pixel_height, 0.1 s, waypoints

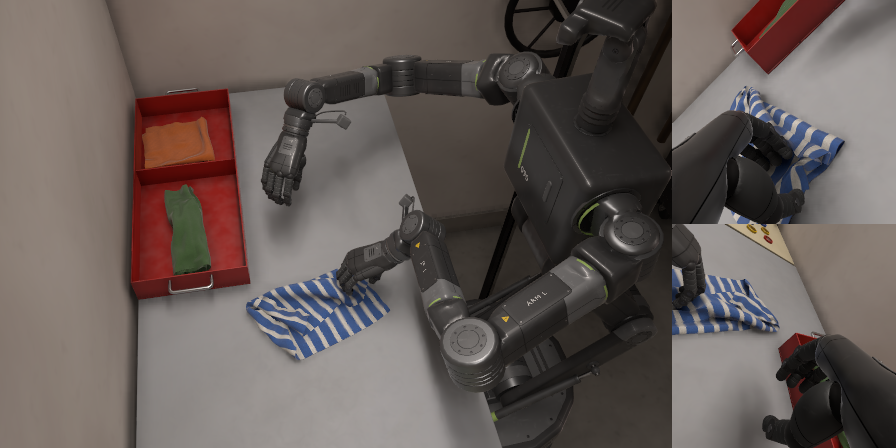R -100 1116 967, -5 99 -13, -37 -14 -92, 40, tips 15 19 124, 21 74 126, 4 75 126, -13 75 122, -28 76 109. L 58 1205 791, -6 100 0, 100 6 3, 34, tips 15 -22 124, 21 -71 125, 4 -71 125, -13 -72 122, -28 -74 109. Base. Camera 1234, 0 79 62, 100 0 0

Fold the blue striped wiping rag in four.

R290192118500500500501t500500500i500501500l500500501 L361272056500500502501t500500500i500500500m500500500r500500500l500500500 B500500500
